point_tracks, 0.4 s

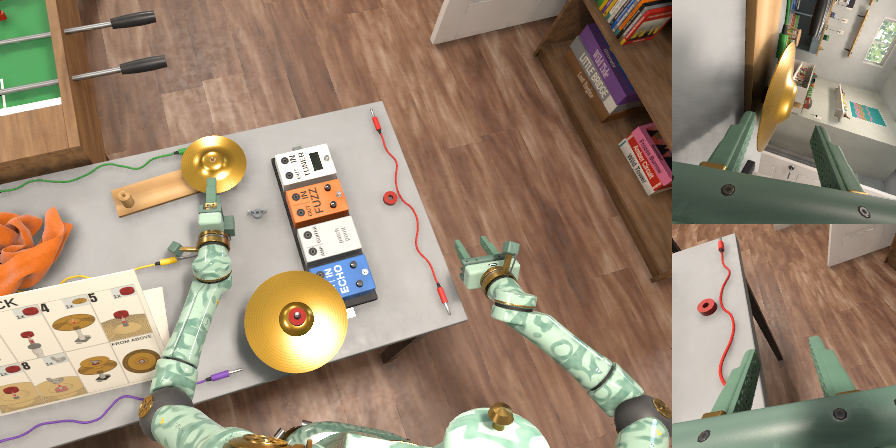R 302 45 1230, -19 -55 82, 98 -14 13, 50. L -275 -72 1241, -11 -83 54, 4 -55 -83, 56. Base. Camera 1204, 8 -37 -93
0: (493.3, 277.0, 1.132)
1: (455.6, 245.6, 1.225)
2: (485.2, 241.1, 1.235)
10: (212.4, 236.0, 1.176)
11: (210.3, 180.7, 1.210)
12: (215.0, 200.8, 1.273)
base: (0.000, 0.000, 0.000)

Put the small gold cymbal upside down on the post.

0: (493.3, 277.0, 1.132)
1: (455.6, 245.6, 1.225)
2: (485.2, 241.1, 1.234)
10: (212.4, 225.7, 1.191)
11: (210.8, 171.3, 1.225)
12: (215.6, 191.8, 1.288)
